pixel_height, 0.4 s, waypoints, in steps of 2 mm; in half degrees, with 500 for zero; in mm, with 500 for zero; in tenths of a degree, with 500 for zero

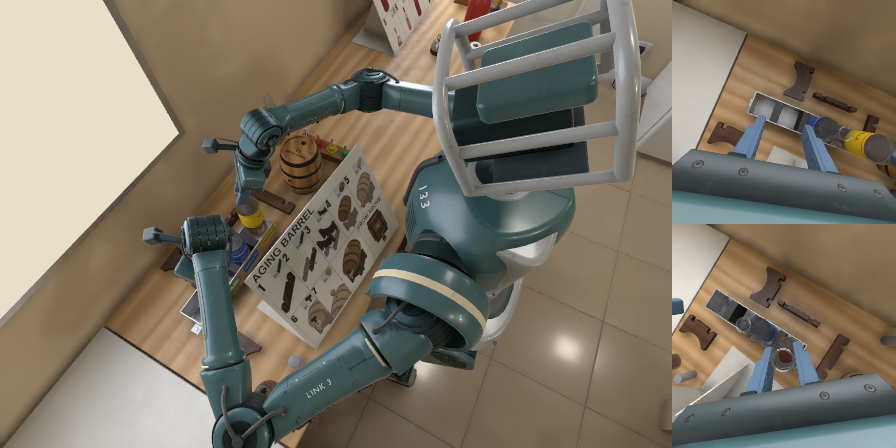R -245 731 481, -41 90 -12, -27 1 96, 27. L -309 721 299, -40 91 13, 33 2 94, 50. Base. Camera 1766, -2 88 48, 100 3 0

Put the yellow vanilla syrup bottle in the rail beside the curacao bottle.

R241197508500500500474 L197264522 B500500500
